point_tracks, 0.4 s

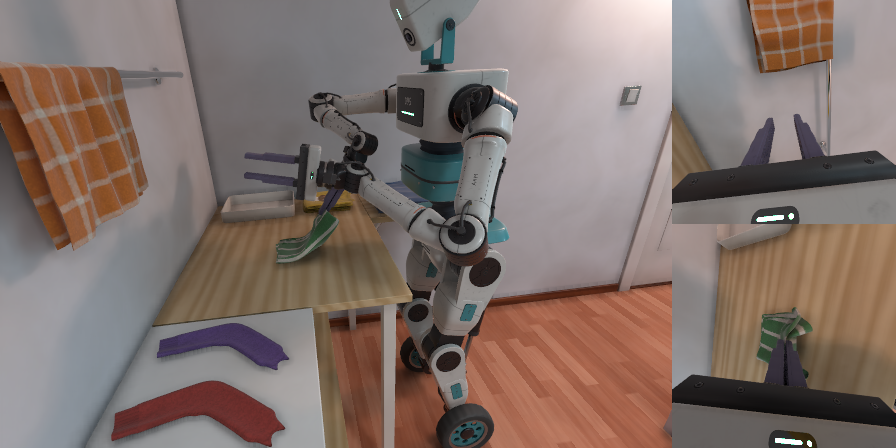R -40 -42 1135, -48 75 45, 87 39 28, 3. L -207 -141 842, -99 -11 -4, 12 -92 -37, 37. Base. Camera 1322, -6 -92 -40
0: (340.8, 180.5, 1.082)
1: (319.6, 208.8, 1.132)
2: (325.8, 211.7, 1.139)
10: (298.7, 170.7, 0.847)
11: (249.6, 153.1, 0.832)
12: (248.9, 176.3, 0.853)
base: (0.000, 0.000, 0.000)

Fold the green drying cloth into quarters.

0: (330.7, 167.1, 1.062)
1: (305.6, 193.7, 1.108)
2: (310.8, 197.1, 1.114)
